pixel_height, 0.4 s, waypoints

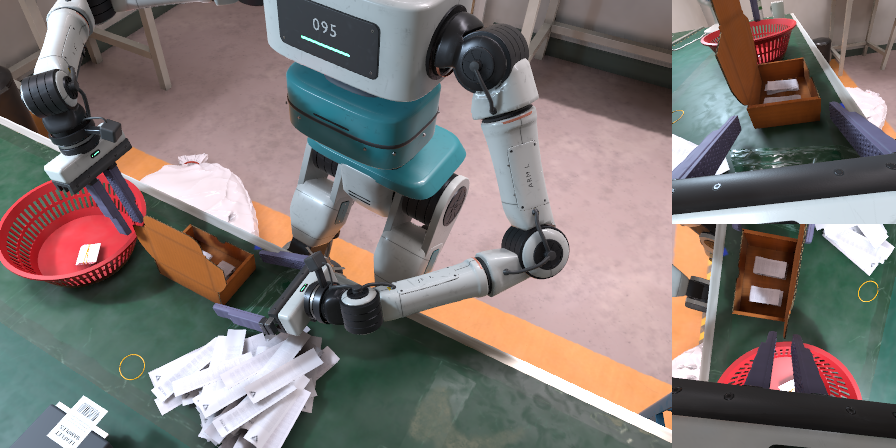R -375 750 685, 22 97 -12, -50 0 -87, 22. L -176 852 624, -80 36 47, 51 0 86, 128. Base. Camera 881, -1 74 67, 100 1 0

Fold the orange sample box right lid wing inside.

R133228114500500500500 L236280021500500500500 B500500500
